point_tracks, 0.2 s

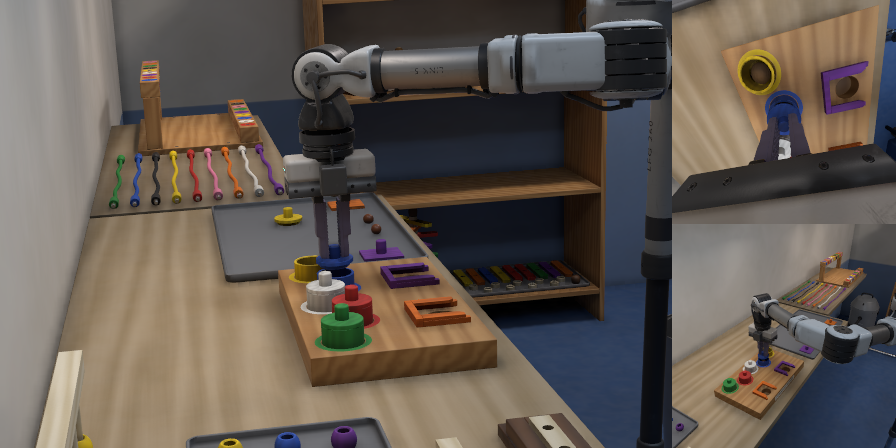R -3 30 1437, 6 97 24, 99 -9 13, 14. Base. Camera 481, -5 -97 -25
0: (327.3, 154.3, 1.407)
1: (319.6, 247.5, 1.435)
2: (346.0, 245.0, 1.439)
base: (0.000, 0.000, 0.000)

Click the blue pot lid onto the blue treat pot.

0: (328.0, 164.4, 1.411)
1: (322.7, 256.9, 1.438)
2: (343.9, 255.0, 1.442)
